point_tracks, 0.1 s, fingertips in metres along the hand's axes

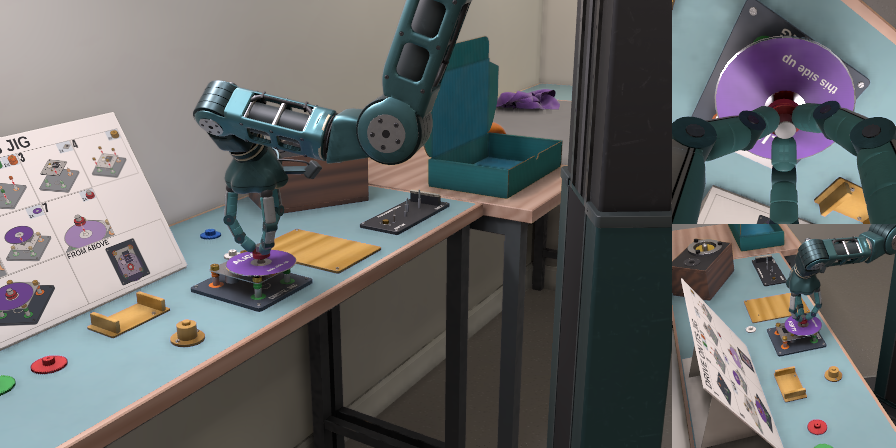R -123 29 1339, 3 95 32, -55 28 -79, 13, tips 0 -13 152, 14 8 153, -14 8 153. Base. Camera 543, -3 -95 -32
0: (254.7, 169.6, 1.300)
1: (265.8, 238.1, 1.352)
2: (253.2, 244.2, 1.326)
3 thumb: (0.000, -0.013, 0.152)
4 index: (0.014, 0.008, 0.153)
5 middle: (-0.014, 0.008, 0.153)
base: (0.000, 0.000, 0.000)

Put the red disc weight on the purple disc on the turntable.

0: (255.0, 173.9, 1.303)
1: (263.6, 243.3, 1.349)
2: (255.9, 247.1, 1.333)
3 thumb: (0.000, -0.008, 0.150)
4 index: (0.006, 0.003, 0.149)
5 middle: (-0.005, 0.003, 0.149)
